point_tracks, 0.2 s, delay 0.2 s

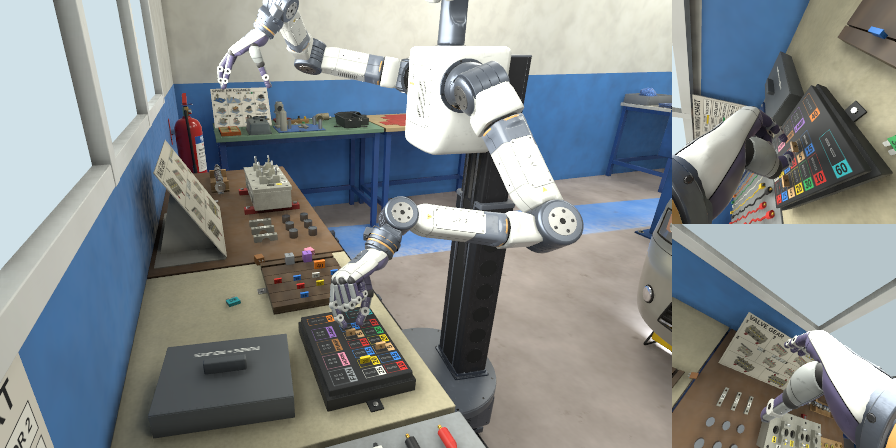R -241 -375 1113, 0 92 39, -98 8 -17, 96, tips 15 -12 123, 21 106 124, 4 106 125, -13 107 122, -28 104 102. L 34 185 797, 6 99 -8, 94 -3 35, 6, tips 15 -35 122, 15 -68 125, 7 -45 63, -10 -43 56, -22 -41 50. Base. Camera 1352, 0 -92 -39
0: (241.0, 33.8, 1.066)
1: (267.0, 82.6, 1.123)
2: (222.8, 83.4, 1.103)
3: (0.015, -0.012, 0.123)
4: (0.021, 0.106, 0.124)
5: (0.004, 0.106, 0.125)
6: (-0.013, 0.107, 0.122)
7: (-0.028, 0.104, 0.102)
10: (348.6, 256.8, 0.807)
11: (358.9, 318.7, 0.802)
12: (346.2, 320.2, 0.792)
13: (0.015, -0.035, 0.122)
14: (0.015, -0.068, 0.125)
15: (0.007, -0.045, 0.063)
16: (-0.010, -0.043, 0.056)
17: (-0.022, -0.041, 0.050)
base: (0.000, 0.000, 0.000)

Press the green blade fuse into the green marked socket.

0: (241.1, 33.8, 1.066)
1: (267.0, 82.7, 1.123)
2: (222.8, 83.4, 1.103)
10: (348.0, 244.4, 0.825)
11: (360.0, 301.7, 0.842)
12: (350.6, 305.5, 0.823)
13: (0.015, -0.032, 0.124)
14: (0.015, -0.063, 0.125)
15: (0.006, -0.044, 0.075)
16: (-0.010, -0.040, 0.066)
17: (-0.021, -0.039, 0.059)
